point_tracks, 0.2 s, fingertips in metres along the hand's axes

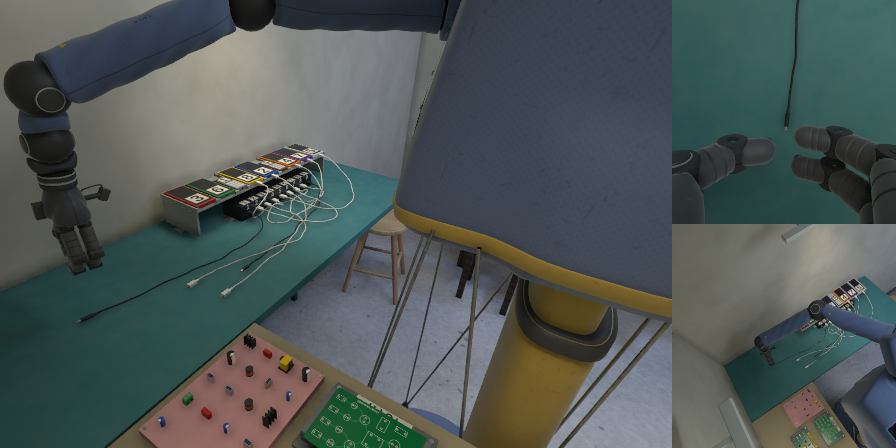R -544 85 786, -10 89 45, 77 36 -53, 15, tips 0 -20 159, 15 19 160, -15 18 160. Base. Camera 629, 5 -87 -49
0: (65.5, 212.0, 0.732)
1: (75.3, 259.5, 0.795)
2: (81.9, 266.4, 0.777)
3 thumb: (0.000, -0.020, 0.159)
4 index: (0.015, 0.019, 0.160)
5 middle: (-0.015, 0.018, 0.160)
base: (0.000, 0.000, 0.000)

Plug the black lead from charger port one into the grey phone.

0: (60.4, 213.1, 0.726)
1: (69.9, 260.8, 0.789)
2: (76.7, 267.8, 0.771)
